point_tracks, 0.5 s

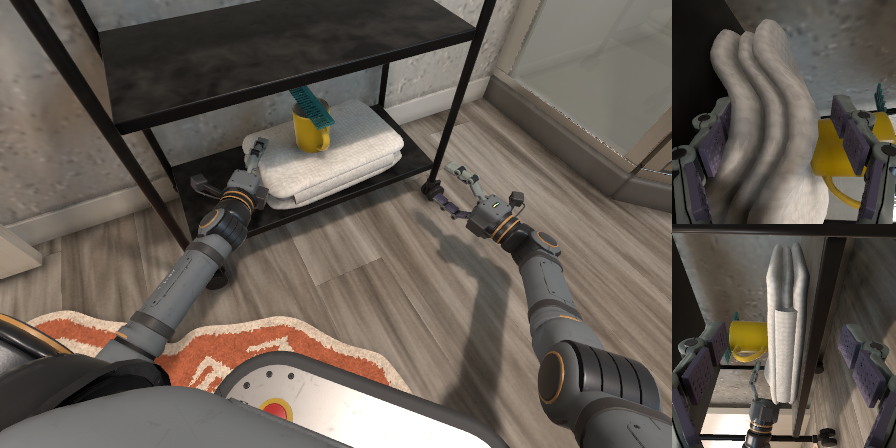R 241 -91 761, -62 -64 46, 0 58 81, 90. L -169 -144 765, 13 -69 71, 26 -67 -70, 77. Head 19 54. Camera 741, 0 -59 -81
0: (487.7, 216.0, 0.707)
1: (450.0, 164.2, 0.717)
2: (437.1, 198.1, 0.806)
10: (242.0, 192.3, 0.680)
11: (261.7, 140.5, 0.731)
12: (257.3, 175.5, 0.799)
head: (0.333, 0.942)

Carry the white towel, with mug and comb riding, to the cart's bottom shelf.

0: (487.7, 215.9, 0.707)
1: (450.0, 164.2, 0.717)
2: (437.1, 198.1, 0.806)
10: (237.5, 196.6, 0.672)
11: (257.6, 143.9, 0.724)
12: (253.6, 178.9, 0.791)
head: (0.330, 0.944)
